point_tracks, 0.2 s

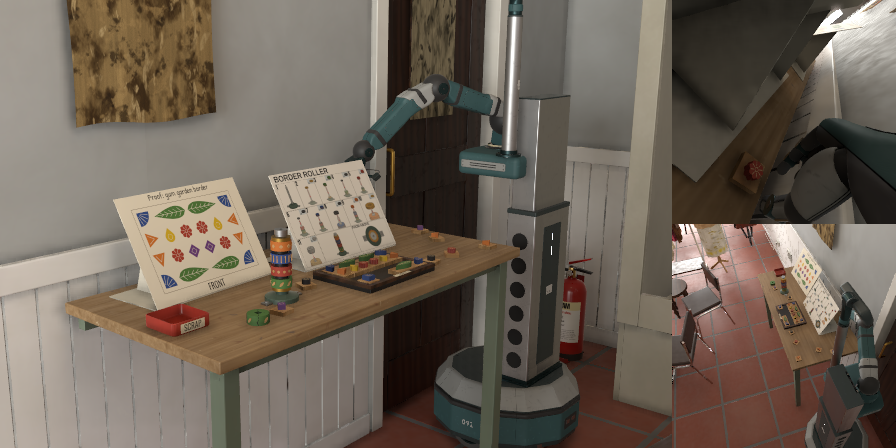R -7 -35 2818, -14 92 36, -72 15 -67, 17, tips 15 25 125, 16 69 125, 6 43 74. Base. Camera 674, 0 -97 -23
0: (338.1, 179.5, 2.774)
1: (336.9, 211.9, 2.830)
2: (329.1, 213.5, 2.805)
3: (0.015, 0.025, 0.125)
4: (0.016, 0.069, 0.125)
5: (0.006, 0.043, 0.074)
base: (0.000, 0.000, 0.000)

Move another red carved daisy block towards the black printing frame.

0: (337.5, 181.3, 2.771)
1: (336.6, 213.6, 2.828)
2: (328.2, 215.3, 2.802)
3: (0.015, 0.022, 0.125)
4: (0.015, 0.072, 0.125)
5: (0.006, 0.043, 0.073)
